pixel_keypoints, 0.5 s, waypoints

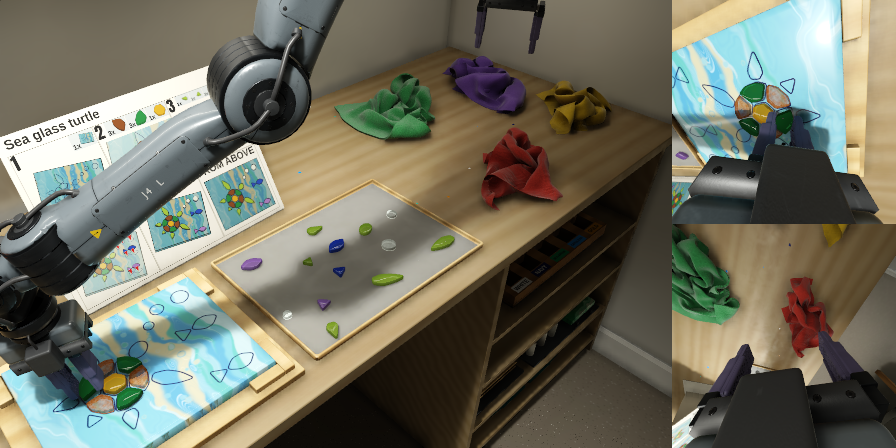R 339 -363 1221, 1 79 61, 95 18 -24, 94. L -337 211 814, 21 74 64, -93 34 -9, 23. Base. Camera 708, -1 -80 -61

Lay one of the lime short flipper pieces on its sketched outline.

R677141500 L203651501228747500271723502 B500500500
